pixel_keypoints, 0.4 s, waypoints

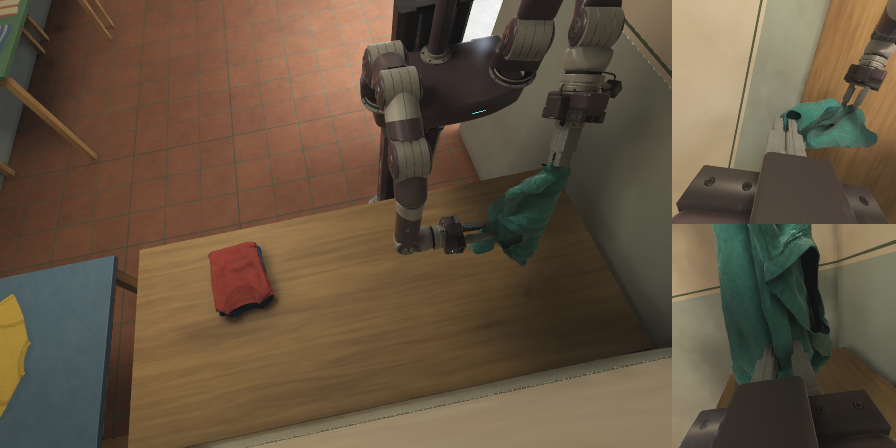R 415 18 983, 99 -13 -6, 9 90 -43, 22. L 432 -125 694, -4 93 37, -17 -37 91, 5. Base. Camera 2073, -7 -43 -90

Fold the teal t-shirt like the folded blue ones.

R606517501648503498650515505 L739304500717401496725404504 B500500500
